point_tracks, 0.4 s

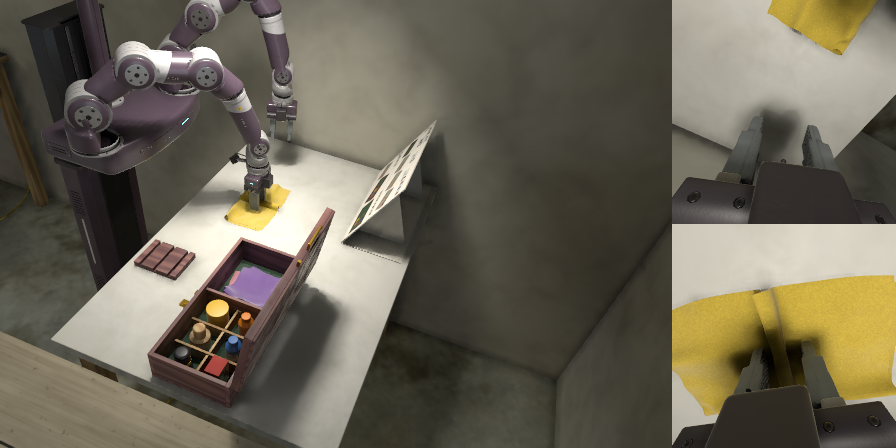R -252 -71 1635, -10 75 66, -32 60 -73, 38. L -185 -301 1712, -10 75 65, -99 -9 -6, 44. Base. Camera 1060, 11 -75 -66
0: (256.8, 170.6, 1.556)
1: (260.6, 196.0, 1.656)
2: (252.9, 206.2, 1.614)
10: (281.5, 101.7, 1.634)
11: (270.7, 132.9, 1.710)
12: (289.8, 134.8, 1.714)
base: (0.000, 0.000, 0.000)

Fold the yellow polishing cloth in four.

0: (256.8, 171.4, 1.558)
1: (260.4, 197.0, 1.657)
2: (253.1, 206.6, 1.616)
10: (281.6, 101.7, 1.634)
11: (270.8, 133.0, 1.710)
12: (289.9, 134.8, 1.714)
